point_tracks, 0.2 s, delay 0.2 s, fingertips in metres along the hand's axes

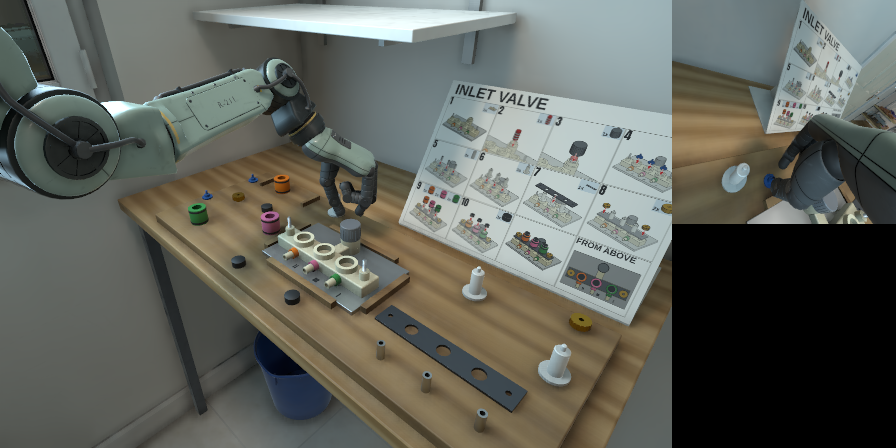R 27 -30 788, 2 86 52, 100 1 -5, 7, tips 20 38 148, 21 74 150, 8 52 90, -14 48 80. Base. Camera 448, -2 -86 -52
0: (348.7, 146.9, 0.726)
1: (342.1, 207.0, 0.788)
2: (356.1, 207.0, 0.787)
3 thumb: (0.020, 0.038, 0.148)
4 index: (0.021, 0.074, 0.150)
5 middle: (0.008, 0.052, 0.090)
6 ring: (-0.014, 0.048, 0.080)
base: (0.000, 0.000, 0.000)

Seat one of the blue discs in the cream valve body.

0: (348.6, 157.0, 0.735)
1: (342.0, 215.3, 0.798)
2: (355.9, 215.9, 0.795)
3 thumb: (0.020, 0.037, 0.148)
5 middle: (0.007, 0.052, 0.089)
6 ring: (-0.014, 0.049, 0.080)
